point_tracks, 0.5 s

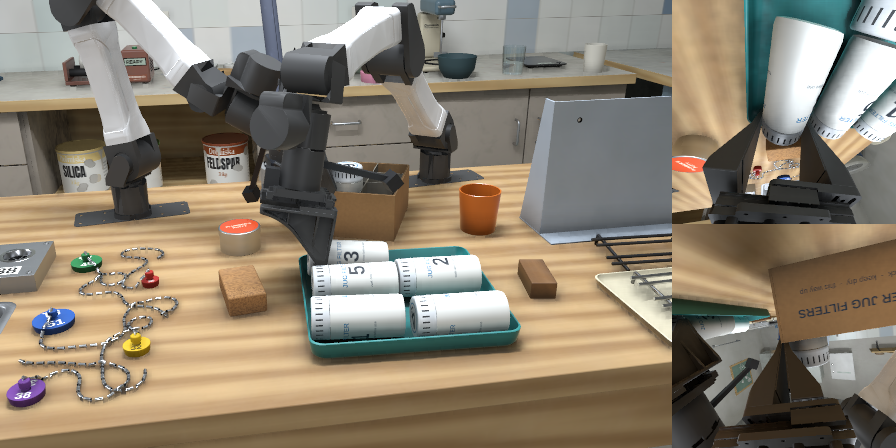R -11 -58 1052, 87 48 -4, 23 -36 90, 2. L -20 43 915, -15 97 19, 11 21 -97, 51. Camera 426, -1 -93 -38
0: (263.0, 151.2, 1.056)
1: (326.3, 189.1, 1.042)
2: (329.7, 184.9, 1.062)
10: (333.3, 169.1, 0.892)
11: (322.7, 260.4, 0.880)
12: (318.2, 247.4, 0.950)

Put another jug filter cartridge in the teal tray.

0: (262.9, 151.2, 1.056)
1: (326.4, 188.9, 1.043)
2: (329.5, 185.1, 1.061)
10: (332.3, 175.4, 0.894)
11: (321.1, 267.6, 0.876)
12: (316.1, 252.3, 0.957)
